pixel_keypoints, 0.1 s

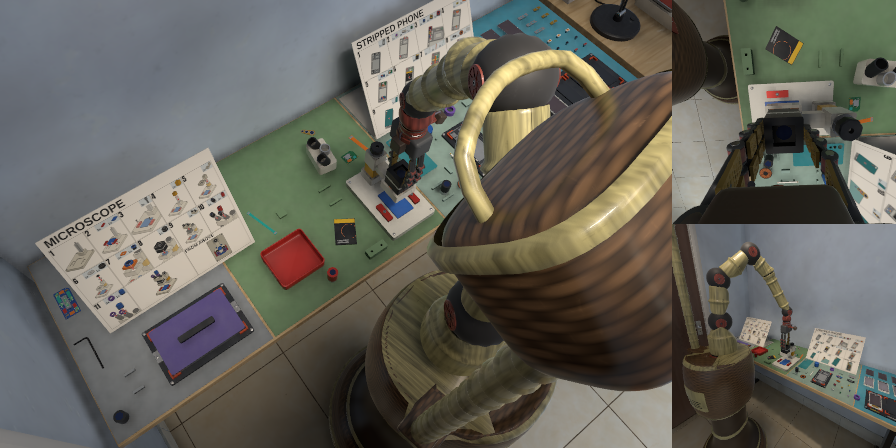R 167 -132 1336, -3 46 89, -58 -73 36, 55. Base. Camera 2092, 3 -46 -89

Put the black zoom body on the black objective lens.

R571380502573435503556409500 B500500500
